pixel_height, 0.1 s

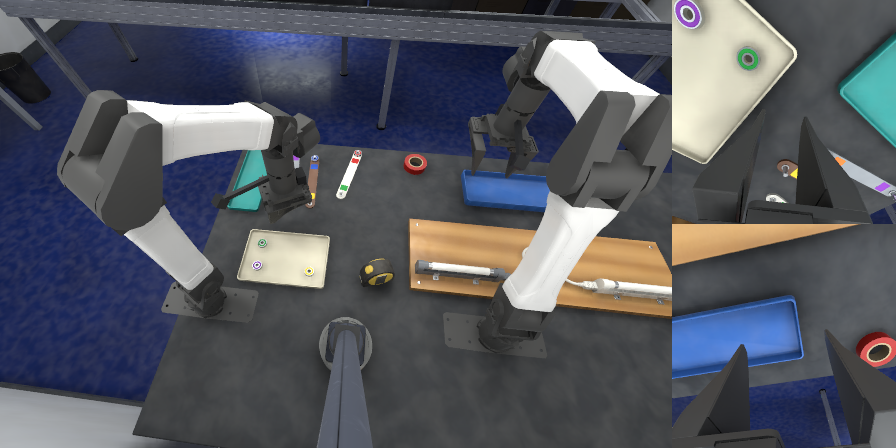R 358 512 451, -2 100 -2, -100 -2 10, 75. L -157 578 378, -3 100 -2, -39 0 92, 36. Camera 630, 0 85 52, 100 0 0

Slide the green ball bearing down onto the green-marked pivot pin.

R490171118 L261226051501497498500
